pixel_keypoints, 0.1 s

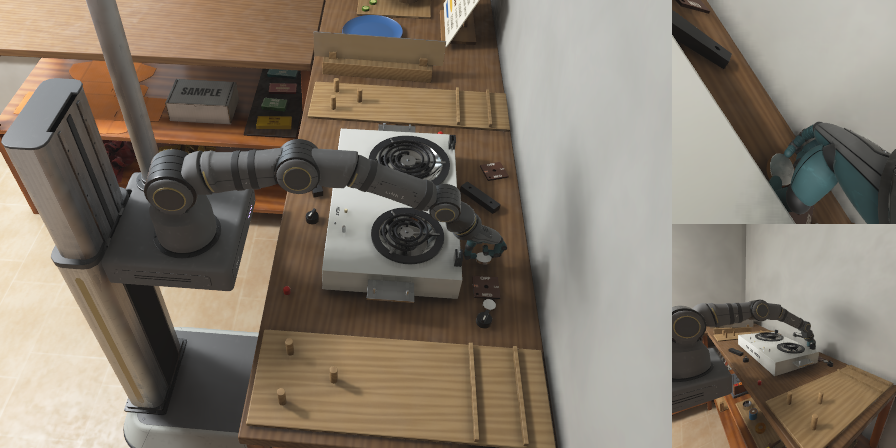R 339 79 1429, 4 74 67, 100 -7 1, 19, tips 14 17 91, 14 60 92, 5 37 56. Base. Camera 1140, 0 -67 -74

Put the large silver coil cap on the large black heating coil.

R648455481637517482648515482t499506498i501492497m500500499 B500500500
